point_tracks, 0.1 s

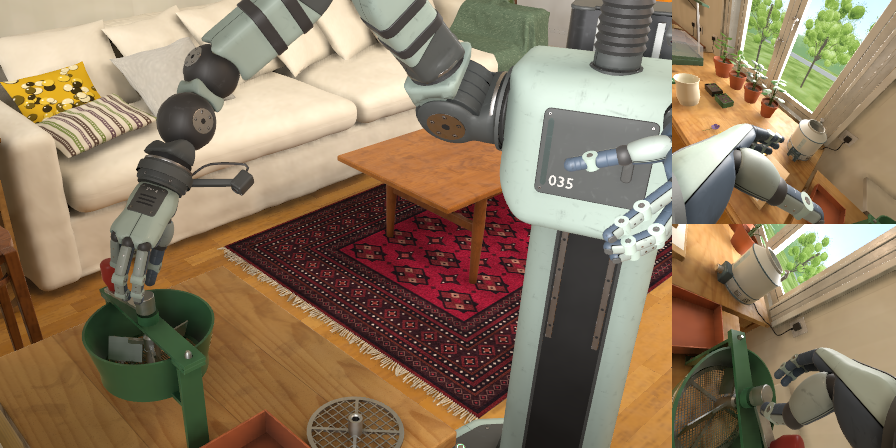R -227 72 842, -21 90 38, -23 33 -91, 31, tips 12 17 105, 20 60 105, 5 61 105, -8 35 49. L 232 -23 647, -92 34 18, -11 -69 71, 81, tips 13 10 103, 18 -89 104, 3 -89 105, -11 -90 102. Base. Camera 668, 0 -88 -47
0: (152.5, 190.2, 0.796)
1: (150.7, 275.6, 0.865)
2: (129.7, 293.7, 0.818)
3: (0.012, 0.017, 0.105)
4: (0.020, 0.060, 0.105)
5: (0.005, 0.061, 0.105)
6: (-0.008, 0.035, 0.049)
10: (729.9, 149.9, 0.626)
11: (573.6, 162.3, 0.683)
12: (615.1, 237.1, 0.611)
13: (0.013, 0.010, 0.103)
14: (0.018, -0.089, 0.104)
15: (0.003, -0.089, 0.105)
16: (-0.011, -0.090, 0.102)
base: (0.000, 0.000, 0.000)

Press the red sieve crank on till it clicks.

0: (147.9, 191.4, 0.784)
1: (146.9, 277.5, 0.854)
2: (124.3, 297.0, 0.805)
3: (0.012, 0.016, 0.105)
4: (0.020, 0.062, 0.105)
5: (0.005, 0.063, 0.105)
6: (-0.008, 0.034, 0.054)
10: (729.9, 150.2, 0.625)
11: (573.5, 162.6, 0.683)
12: (615.0, 237.5, 0.611)
